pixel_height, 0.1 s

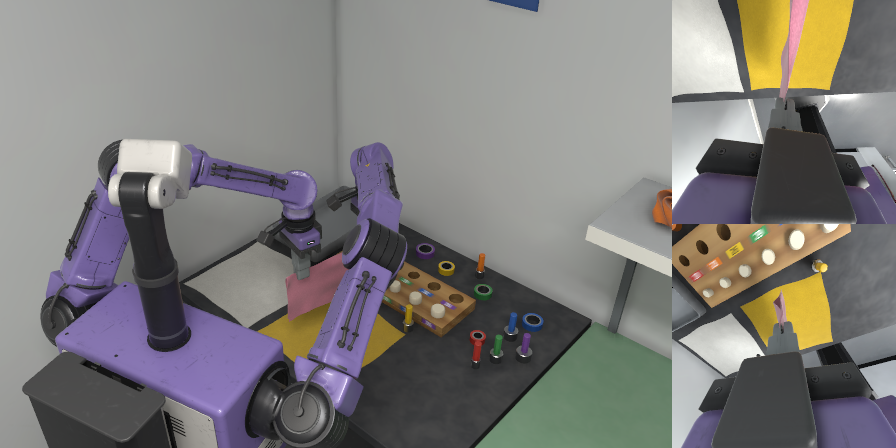R 63 944 1275, 0 100 0, 52 0 -85, 2. L -90 947 1181, 0 100 0, 53 0 -85, 2. Base. Camera 1159, -1 57 82, 100 2 0

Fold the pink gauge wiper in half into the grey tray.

R370243215500500500498 L300271212500500500498 B509500550
